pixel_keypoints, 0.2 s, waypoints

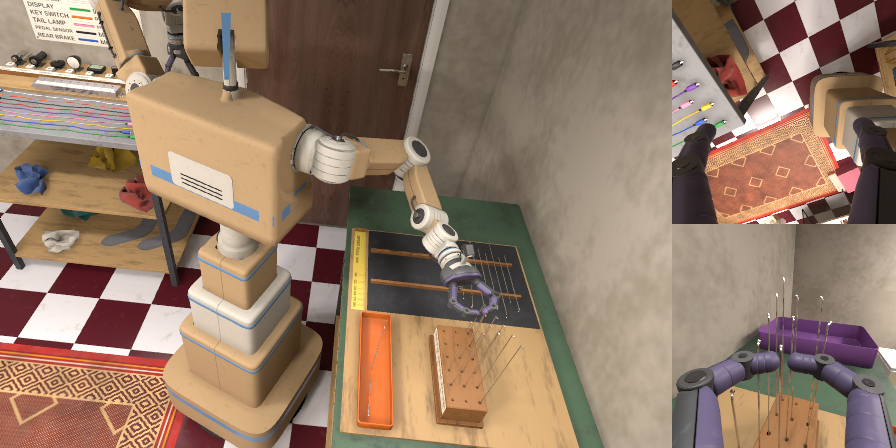R 311 196 985, 23 68 -70, -97 9 -22, 6, tips 0 -12 130, 0 11 130. L -535 -495 1627, -9 73 68, 88 37 -29, 126, tips 0 75 146, 0 -74 147. Base. Camera 1030, 9 -73 -68

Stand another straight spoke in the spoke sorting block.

R620566503650627505636630504t500498500i500502500 L343239500364298500332280500 B500500500
